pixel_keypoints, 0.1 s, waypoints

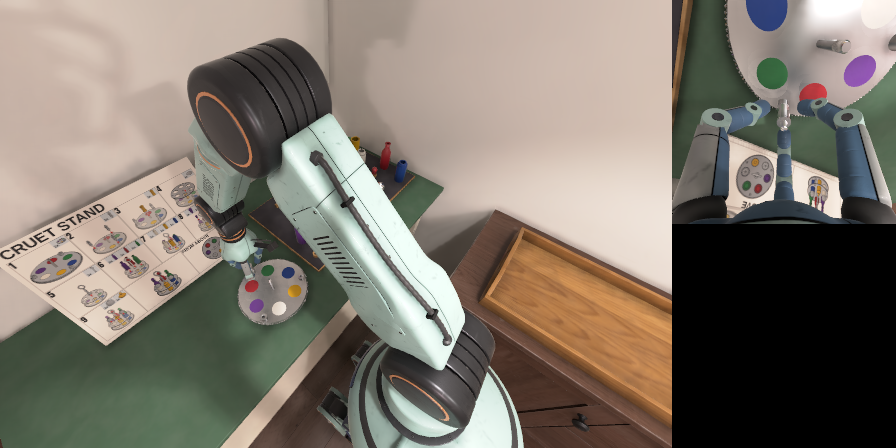R -245 120 740, -1 64 77, -61 60 -51, 37, tips 0 -27 147, 23 13 147, -23 13 146. Base. Camera 1504, 0 -62 -78

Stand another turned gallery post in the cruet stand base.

R400509450420542454405559458t500500500i500500500m500500500 B500500500
